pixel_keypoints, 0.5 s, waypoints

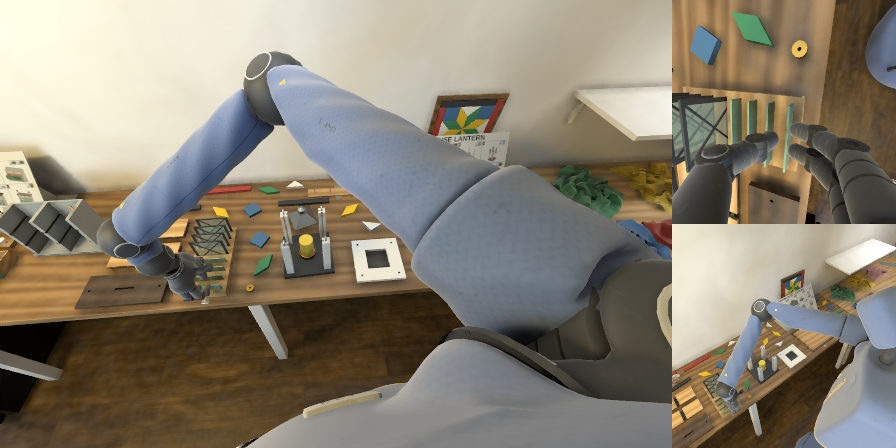R -424 184 888, -3 39 92, 9 92 -38, 13, tips 0 -19 177, 15 16 178, -15 17 178. Base. Camera 892, 0 -64 -77

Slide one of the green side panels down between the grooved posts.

R352580536369581534368600530t500500499i500500500m500500500
